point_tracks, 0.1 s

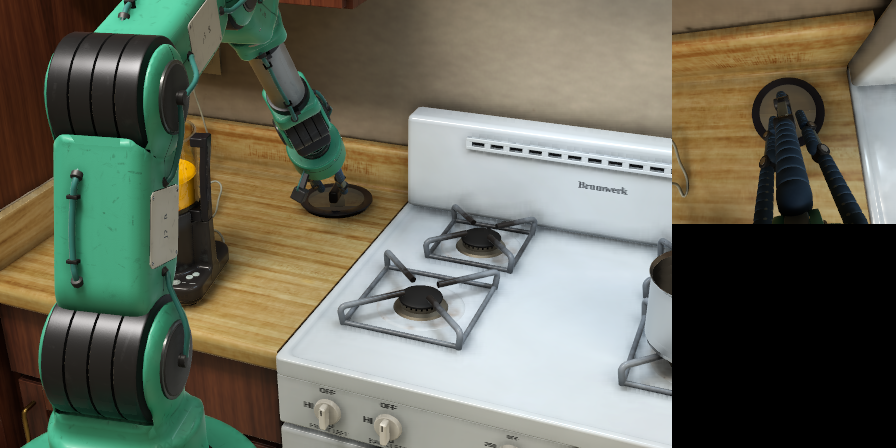R -7 -83 2041, 18 31 93, 92 -40 -4, 38. Camera 909, -3 -89 -45
0: (320.2, 158.1, 1.929)
1: (318.3, 186.4, 2.042)
2: (345.1, 174.7, 2.040)

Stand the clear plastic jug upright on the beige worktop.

0: (320.7, 157.3, 1.896)
1: (312.8, 184.5, 2.010)
2: (343.1, 171.9, 2.010)
